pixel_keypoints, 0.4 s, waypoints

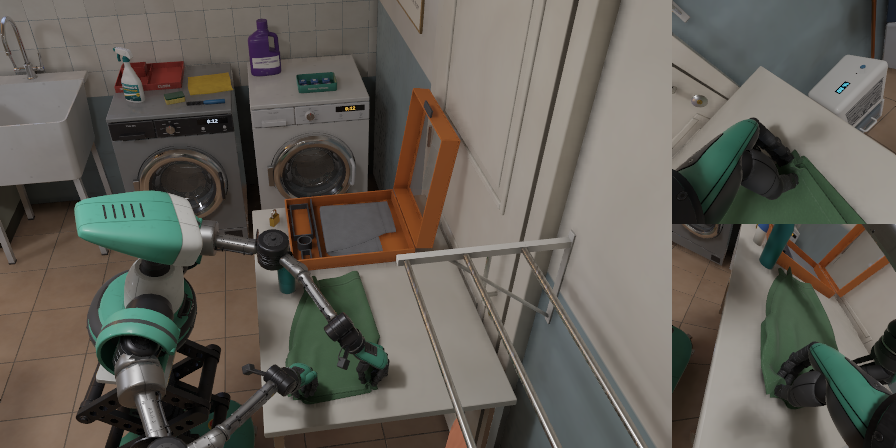R -107 467 1680, 3 77 64, 37 -60 71, 8, tips 14 41 125, 21 64 125, 4 62 125, -12 48 122, -28 49 109. L 104 444 1707, -3 79 61, -100 -7 3, 13, tips 15 -22 125, 21 -50 125, 4 -50 126, -13 -48 122, -28 -50 109. Base. Camera 1418, -1 -79 -62

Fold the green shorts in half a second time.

R458710502459755503462746499t506544476i499476491m500486495r500507499l500508500 L539692502532733502539735502t507447474i496526485m501513492r500501500l500499500 B500500500
